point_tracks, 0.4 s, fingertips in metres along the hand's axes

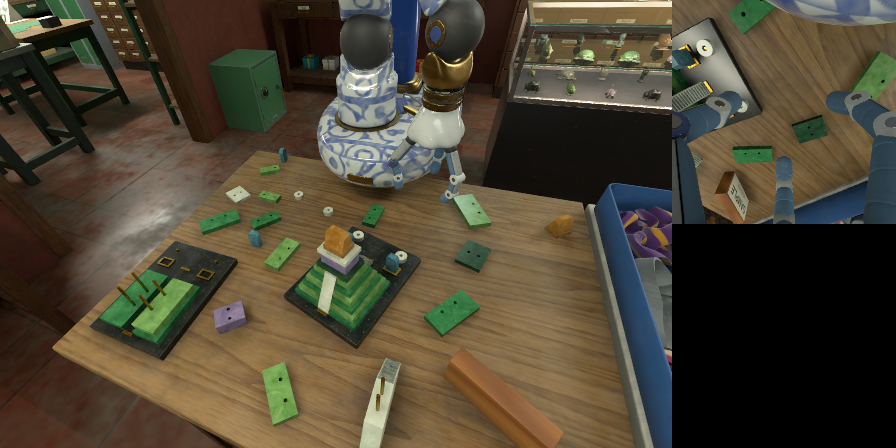R 170 -80 600, 5 72 70, 100 -3 -3, 85, tips 0 -50 146, 44 25 147, -43 25 147. Base. Camera 1318, -7 -72 -69
0: (436.4, 120.6, 0.517)
1: (397.5, 181.5, 0.602)
2: (453.4, 179.4, 0.598)
3 thumb: (0.000, -0.050, 0.146)
4 index: (0.044, 0.025, 0.147)
5 middle: (-0.043, 0.025, 0.147)
base: (0.000, 0.000, 0.000)

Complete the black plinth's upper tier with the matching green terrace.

0: (479.8, 131.9, 0.583)
1: (440.8, 187.1, 0.666)
2: (490.4, 181.6, 0.667)
5 middle: (-0.044, 0.026, 0.147)
